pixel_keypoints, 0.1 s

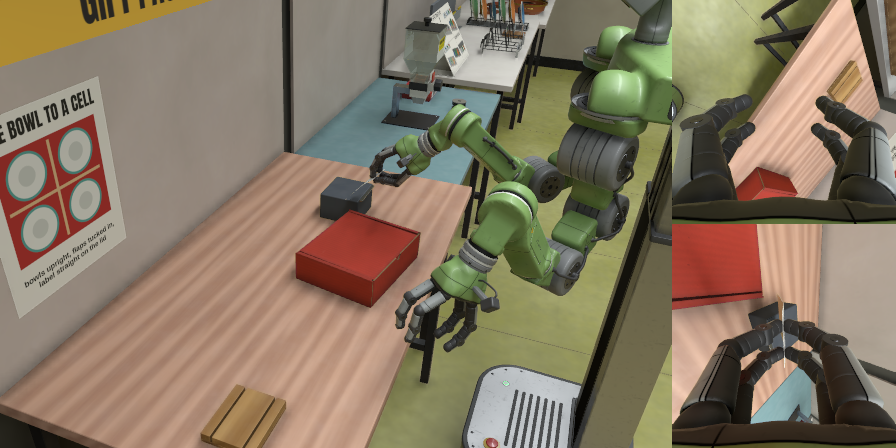R 108 -125 1496, -68 37 64, -55 -83 -10, 0, tips 19 -7 146, 18 6 146, -18 7 146, -18 -6 146. L 154 187 1027, -47 83 31, -82 -28 -50, 70, tips 19 43 147, 18 -43 146, -18 -44 146, -18 43 147. Base. Camera 830, 3 -86 -51

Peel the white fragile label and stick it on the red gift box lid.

R573399464541440468536430469t500503499i500494498m500496498r500504498 L625578500569655501606668499t500501499i500500500m500500500r500500500 B500500500
